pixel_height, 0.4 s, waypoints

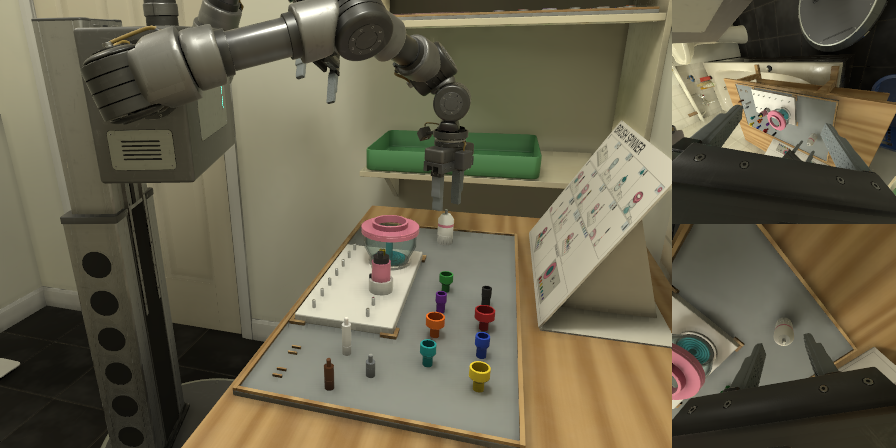R 229 337 1042, 0 100 0, 74 0 68, 54. L -47 109 1210, -7 80 -59, 53 53 66, 110. Base. Camera 440, -1 35 94, 100 2 0

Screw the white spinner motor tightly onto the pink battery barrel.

R445224049500500500500 L315085331 B500500500
